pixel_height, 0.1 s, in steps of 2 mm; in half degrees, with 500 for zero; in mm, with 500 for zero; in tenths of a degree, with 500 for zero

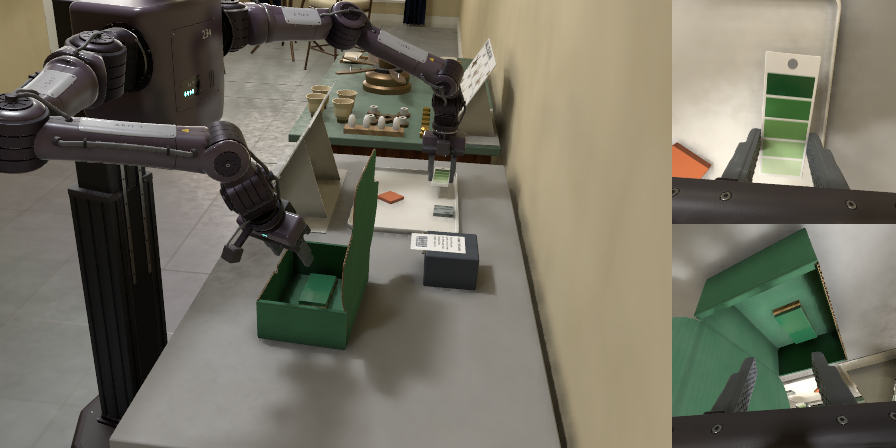R -64 597 1108, 30 81 51, -84 -2 54, 54. L 299 714 1776, 1 100 0, 98 -1 -20, 44. Base. Camera 1546, 1 44 90, 100 -2 0

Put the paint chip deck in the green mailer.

R291252475500500500500 L433170430500500500489 B500500500
